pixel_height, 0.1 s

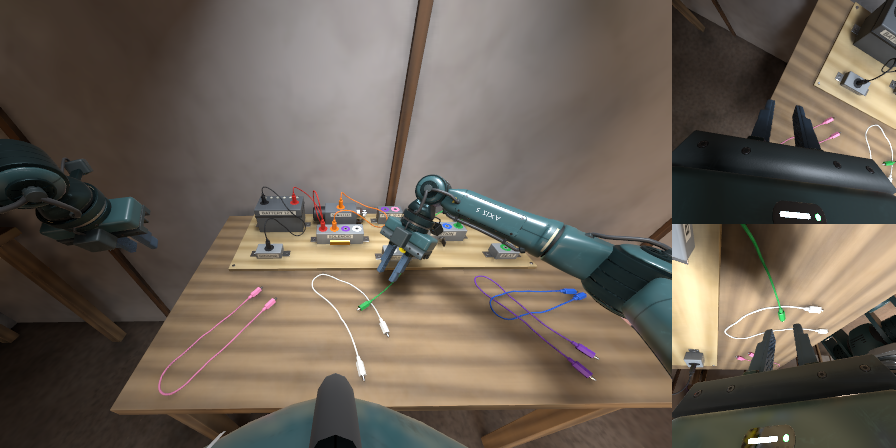R 123 416 348, -39 86 -31, 63 1 -78, 26. L -382 301 322, -11 90 41, 97 0 26, 26. Base. Head 0 38. Camera 511, 0 62 79, 100 0 0

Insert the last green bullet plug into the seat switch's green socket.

R376281077490507514500 L140243210 B500500500
